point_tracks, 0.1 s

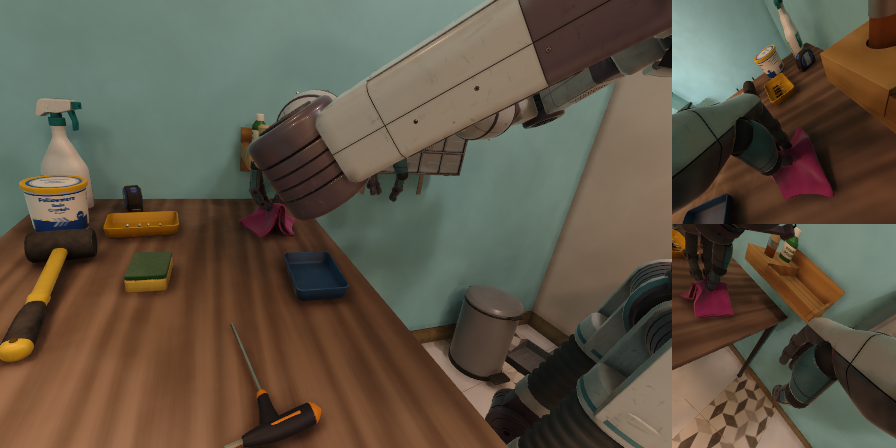R 133 -90 956, -13 93 35, -71 -33 62, 41, tips 22 27 153, 30 89 155, 6 89 154. L -168 -56 878, -12 92 36, 93 -3 37, 1, tips 21 -43 154, 29 -65 155, 5 -64 154. Base. Camera 356, 11 -93 -35
0: (391.3, 146.6, 0.913)
1: (392.3, 193.4, 0.937)
2: (374.8, 187.3, 0.975)
3: (0.022, 0.027, 0.153)
4: (0.030, 0.089, 0.155)
5: (0.006, 0.089, 0.154)
10: (271.0, 153.6, 0.835)
11: (272.7, 200.8, 0.882)
12: (264.4, 200.8, 0.875)
13: (0.021, -0.043, 0.154)
14: (0.029, -0.065, 0.155)
15: (0.005, -0.064, 0.154)
base: (0.000, 0.000, 0.000)

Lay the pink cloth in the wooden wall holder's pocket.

0: (391.3, 146.7, 0.913)
1: (392.2, 193.5, 0.937)
2: (374.8, 187.5, 0.975)
3: (0.021, 0.028, 0.153)
5: (0.006, 0.089, 0.155)
10: (271.3, 139.4, 0.823)
11: (273.0, 188.3, 0.868)
12: (264.8, 187.9, 0.863)
13: (0.026, -0.079, 0.138)
14: (0.029, -0.040, 0.144)
15: (0.007, -0.054, 0.149)
